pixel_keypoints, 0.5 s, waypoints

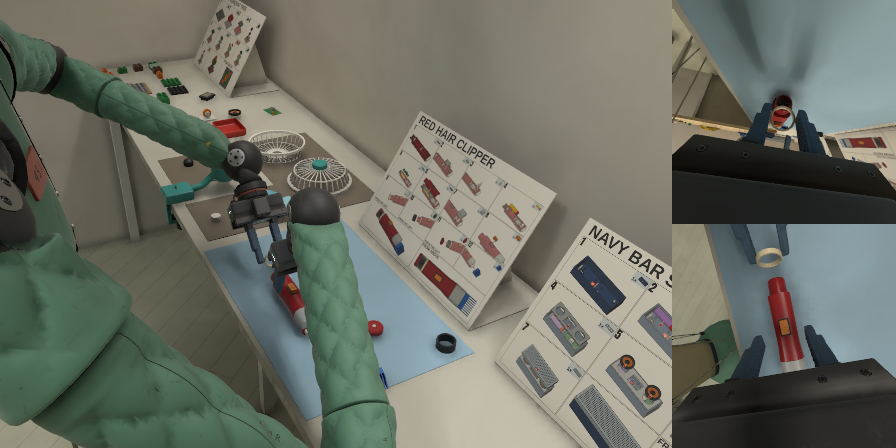R -78 108 1151, -20 60 78, 89 -23 40, 56. L -136 64 1256, 30 94 -14, 89 -22 40, 35. Camera 785, 3 -84 -54

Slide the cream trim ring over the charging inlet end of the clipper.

R467531508439593507475578507 L418484511445561509424569512
